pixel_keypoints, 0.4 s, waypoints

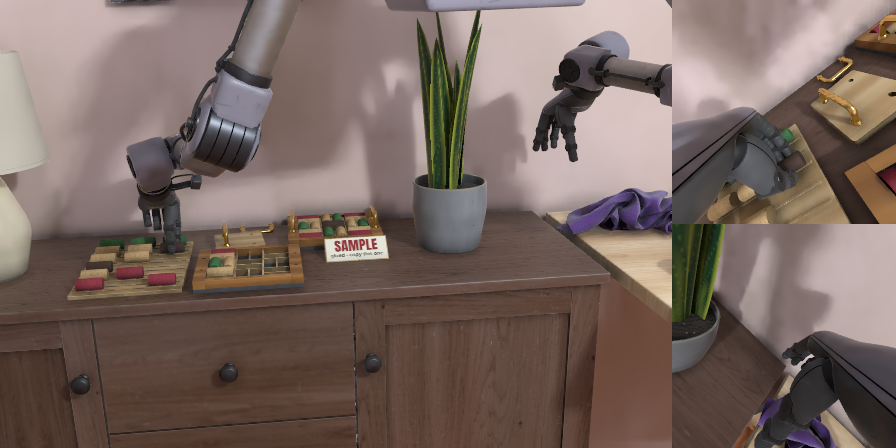R 444 -148 1508, 2 96 29, -28 -27 92, 96, tips 15 -12 123, 26 105 124, 5 106 125, -16 106 122, -40 102 103. L -332 41 1520, 3 96 29, 13 29 -95, 17, tips 15 -29 124, 22 -61 126, 5 -62 125, -11 -40 62, -27 -38 56. Base. Camera 499, -3 -96 -29

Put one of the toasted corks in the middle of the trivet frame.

R722300500734397500702381500 L338421486342510491343505482t501488497i499508498m500505498r500499496l500499497 B500500500
